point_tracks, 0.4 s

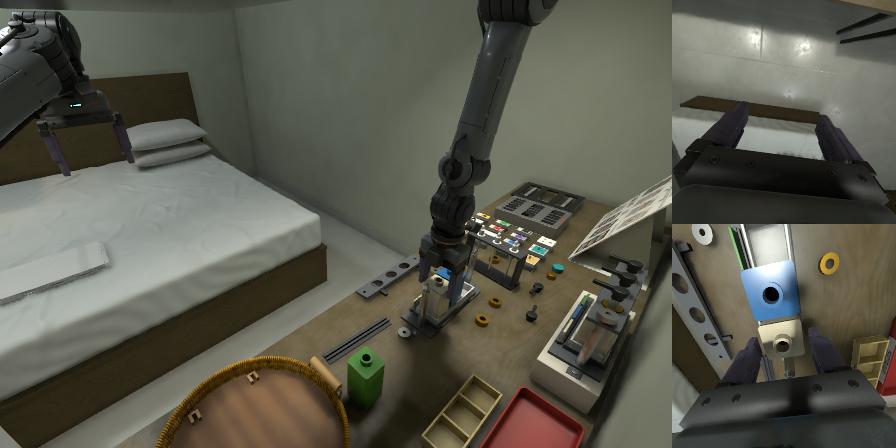R 240 142 756, 1 86 51, 66 38 -65, 66. L -460 -120 619, 1 86 51, -77 33 -54, 94. Base. Camera 1423, -1 -86 -51
0: (444.6, 240.9, 0.695)
1: (421.2, 274.4, 0.784)
2: (452.9, 292.7, 0.727)
10: (70.5, 94.8, 0.558)
11: (60.8, 167.9, 0.588)
12: (130.3, 154.6, 0.650)
base: (0.000, 0.000, 0.000)

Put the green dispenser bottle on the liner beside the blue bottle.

0: (431.0, 241.4, 0.629)
1: (406.5, 277.4, 0.720)
2: (441.7, 298.7, 0.661)
10: (70.9, 94.7, 0.558)
11: (61.2, 167.8, 0.588)
12: (130.6, 154.5, 0.650)
